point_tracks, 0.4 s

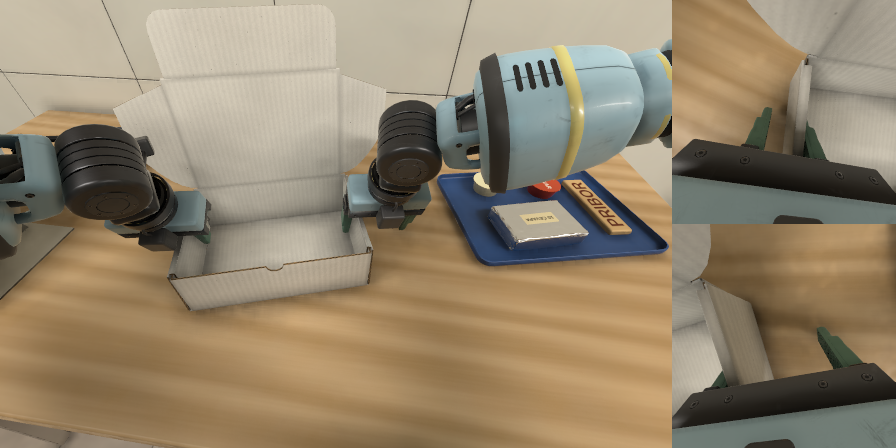R 66 -1 528, -7 42 91, 99 -4 10, 89. L -235 20 495, -5 33 94, 100 -4 6, 34. Base. Head -10 45. Camera 1201, 0 -71 -71
0: (389.3, 185.8, 0.420)
1: (342.2, 223.9, 0.523)
2: (403.8, 221.2, 0.534)
10: (151.4, 207.2, 0.382)
11: (207.0, 234.8, 0.497)
12: (172.6, 236.2, 0.493)
base: (0.000, 0.000, 0.000)
head: (-0.176, 0.785)

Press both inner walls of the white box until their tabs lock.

0: (376.9, 189.1, 0.420)
1: (332.4, 226.5, 0.523)
2: (393.8, 224.0, 0.534)
10: (156.7, 208.8, 0.385)
11: (210.8, 235.8, 0.500)
12: (177.2, 237.2, 0.496)
